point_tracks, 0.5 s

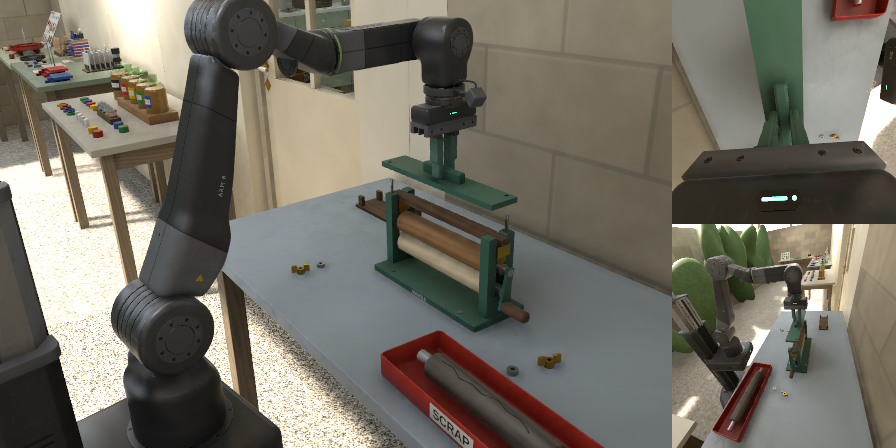R 192 -98 1143, 6 92 39, -85 25 -46, 16. Base. Camera 619, -6 -92 -40
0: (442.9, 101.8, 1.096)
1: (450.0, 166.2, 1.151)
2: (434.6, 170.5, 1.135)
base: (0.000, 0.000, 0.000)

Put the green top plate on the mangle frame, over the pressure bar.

0: (444.5, 110.7, 1.103)
1: (448.4, 175.2, 1.155)
2: (439.9, 177.7, 1.146)
